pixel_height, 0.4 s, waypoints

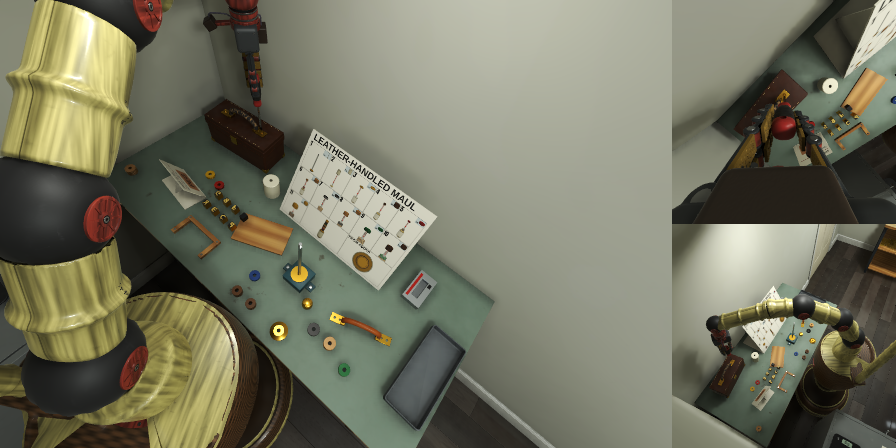R -163 577 762, 1 100 2, 18 1 -98, 31. Base. Camera 886, 10 87 49, 99 -12 0

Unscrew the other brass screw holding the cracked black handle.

R255084309501606502491
